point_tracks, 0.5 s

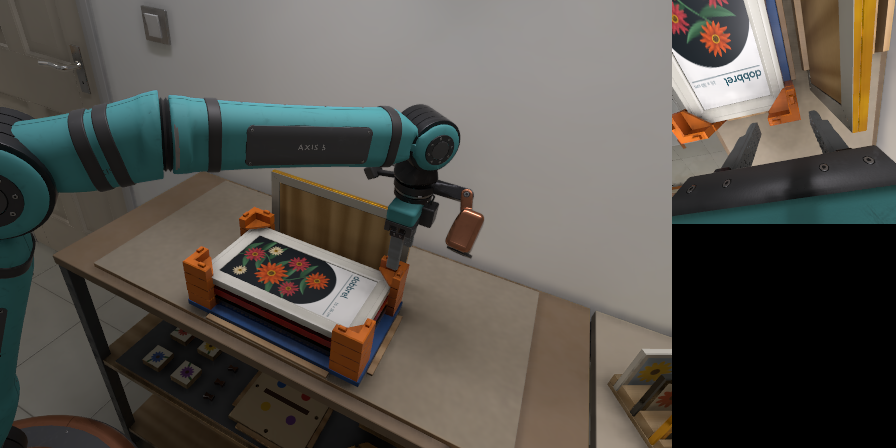R 119 49 781, -8 81 58, 45 -48 75, 68. Camera 645, 8 -82 -57
0: (411.5, 194.2, 0.712)
1: (391.2, 262.9, 0.748)
2: (407.4, 237.6, 0.814)

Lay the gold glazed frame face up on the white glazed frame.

0: (372.9, 127.9, 0.724)
1: (358.7, 194.5, 0.773)
2: (370.0, 182.6, 0.812)
